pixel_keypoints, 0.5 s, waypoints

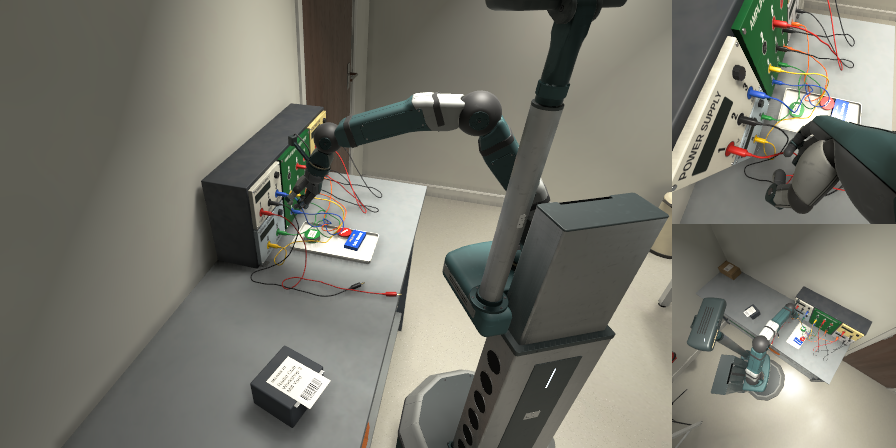R -126 -46 1163, -65 76 7, 33 20 92, 12, tips 17 28 107, 17 67 108, 6 43 75. Base. Camera 857, 0 -81 -58

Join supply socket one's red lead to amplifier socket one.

R492424493463472496467475490t500500500i501498500m500500500 B500500500
